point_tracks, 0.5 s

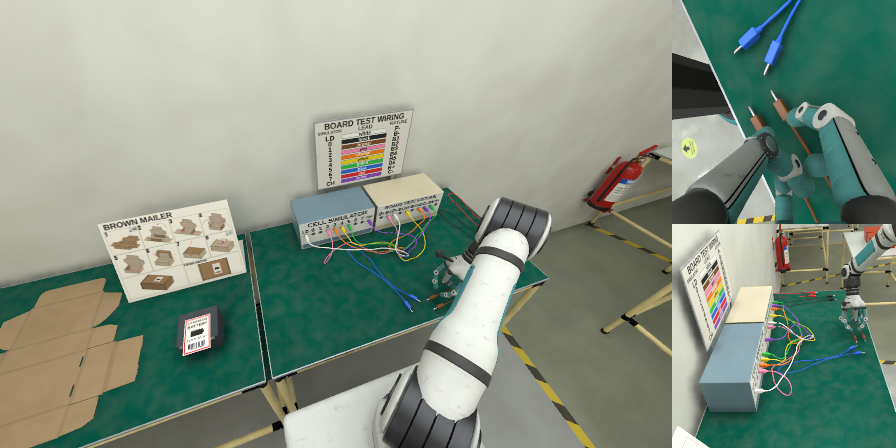R 384 239 973, -46 77 44, 79 13 60, 39, tips 0 28 100, 17 -5 146, 16 22 109, -16 22 108, -17 -6 146. Base. Camera 1732, 0 -73 -68
0: (462.1, 265.3, 0.920)
1: (435.6, 288.5, 0.955)
2: (444.6, 288.3, 0.990)
3: (0.000, 0.028, 0.100)
4: (0.017, -0.005, 0.146)
5: (0.016, 0.022, 0.109)
6: (-0.016, 0.022, 0.108)
7: (-0.017, -0.006, 0.146)
base: (0.000, 0.000, 0.000)

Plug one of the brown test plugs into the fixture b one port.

0: (456.6, 270.9, 0.937)
1: (430.9, 293.7, 0.971)
2: (439.9, 293.1, 1.007)
3: (0.000, 0.029, 0.100)
4: (0.018, -0.005, 0.146)
